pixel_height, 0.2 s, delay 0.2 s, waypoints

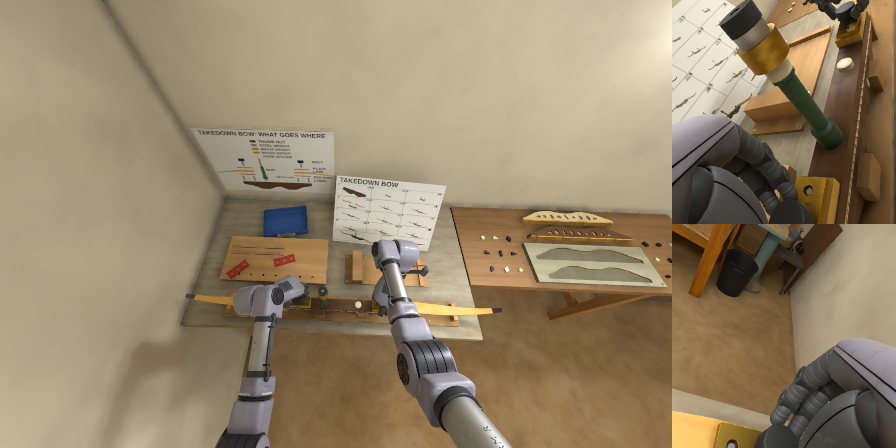R 174 854 211, 0 100 0, -40 0 -92, 30, tips 15 24 124, 23 69 125, 5 68 125, -11 40 59, -27 38 55. L -136 854 225, 0 100 0, -79 0 -62, 29, tips 14 -25 123, 22 -69 125, 5 -68 125, -11 -40 59, -27 -38 55. Base. Head 0 58. Camera 968, 0 85 53, 100 0 0

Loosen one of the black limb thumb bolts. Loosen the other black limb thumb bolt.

R386303113500505500511t500494500i501505500m500505500r500500504l500500503 L296298113500506500512t501507500i501494500m500495500r500500504l500500503 B500500500
